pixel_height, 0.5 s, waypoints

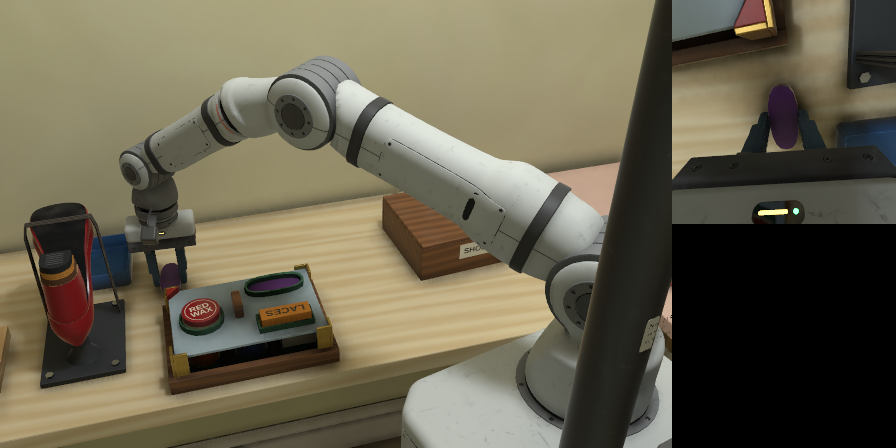R -310 746 1001, 1 100 0, -98 1 -18, 35. Base. Camera 769, -1 54 84, 100 2 0

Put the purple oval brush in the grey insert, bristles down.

R174241104500477500497
